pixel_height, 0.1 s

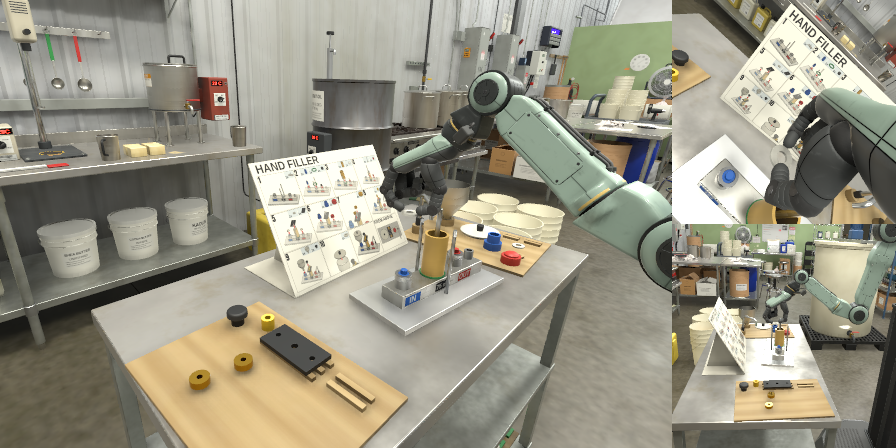R 155 247 717, 0 100 0, -79 0 61, 14, tips 23 32 130, 24 77 131, 8 53 77, -13 51 69. Base. Camera 437, 1 36 93, 100 -3 0

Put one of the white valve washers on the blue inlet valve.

R407238146500504500486t500504498i501496498m500500501r500500500 B500500500
